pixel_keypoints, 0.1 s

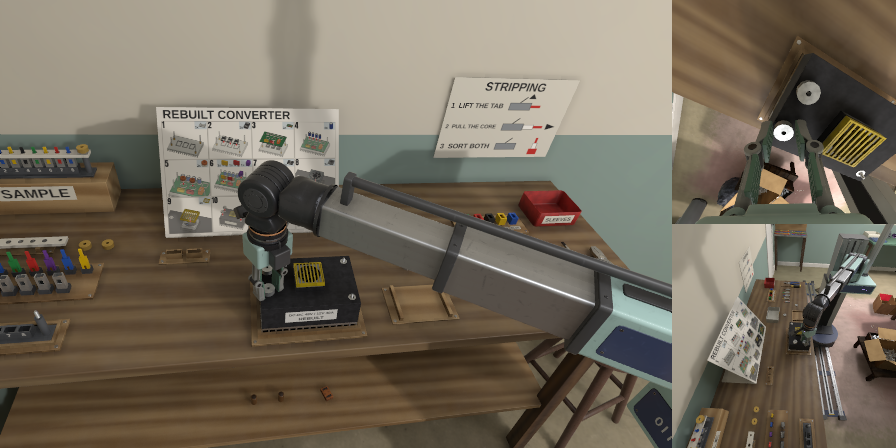R -128 118 848, -9 76 64, 77 -36 53, 29. Base. Camera 753, 9 -76 -64

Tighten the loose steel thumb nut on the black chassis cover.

R431522500428596508436588492 B500500500
